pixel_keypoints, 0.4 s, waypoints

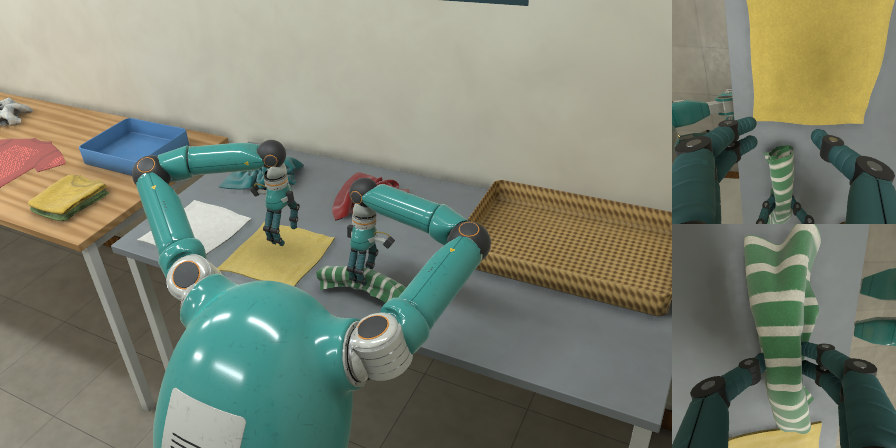R 73 130 1743, 2 88 47, -50 42 -76, 29, tips 0 -23 145, 12 23 146, -12 23 146. L -134 21 1795, 11 82 56, 49 -53 69, 59, tips 0 39 146, 12 -38 147, -12 -37 147. Base. Camera 1153, -10 -82 -56

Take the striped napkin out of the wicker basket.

R529516507533571504526580511t500505499i500497499m500496499 L442453500458498501440524498t500500500i500500500m500500500 B500500500
